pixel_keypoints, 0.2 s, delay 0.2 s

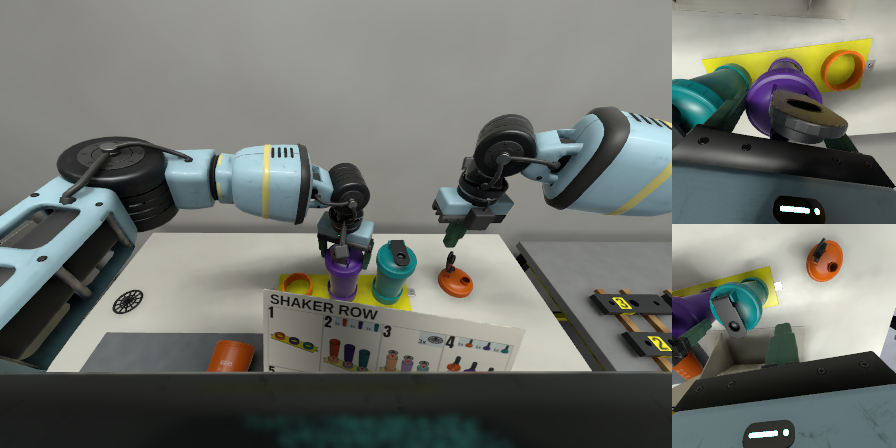R 240 35 469, -1 71 71, 100 0 1, 0. L 21 83 549, 1 70 71, -94 -24 24, 95. Base. Camera 616, 0 -71 -71

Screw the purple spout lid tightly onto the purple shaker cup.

R638455502606523502618523502 L508499509495532530519570482 B500500500
